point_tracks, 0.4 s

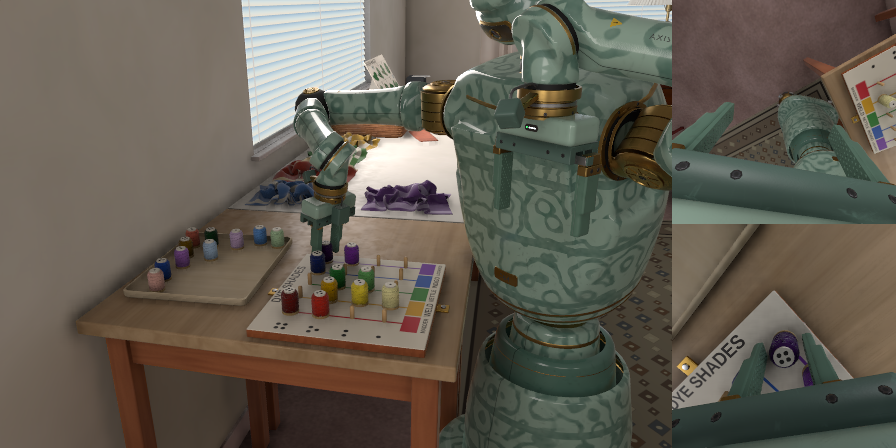R -22 53 1251, -7 89 45, 71 -27 65, 42. L 248 -15 736, 3 94 35, -51 -28 81, 110. Base. Camera 524, -3 -94 -35
0: (328.5, 196.2, 1.198)
1: (313.7, 253.1, 1.231)
2: (335.1, 244.3, 1.271)
10: (546.1, 112.5, 0.694)
11: (498.7, 197.5, 0.789)
12: (582.5, 225.5, 0.683)
base: (0.000, 0.000, 0.000)

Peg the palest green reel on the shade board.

0: (327.8, 188.8, 1.194)
1: (312.9, 246.1, 1.228)
2: (334.4, 237.6, 1.268)
10: (546.0, 112.6, 0.694)
11: (498.5, 197.6, 0.788)
12: (582.4, 225.7, 0.683)
